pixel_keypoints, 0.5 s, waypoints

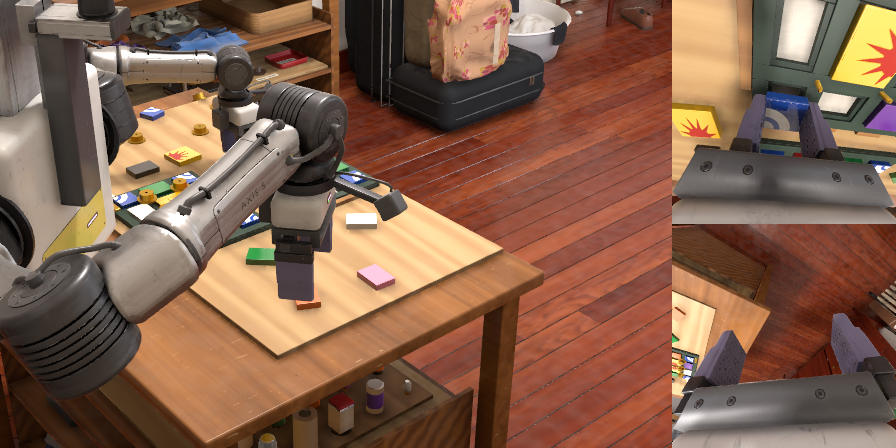R -34 45 1208, 1 87 49, -18 48 -86, 94. L -198 -152 2176, 0 87 49, 63 38 -68, 39. Base. Camera 991, -1 -87 -49

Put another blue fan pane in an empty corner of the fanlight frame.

R467415500 L399318504413409502392390506 B500500500
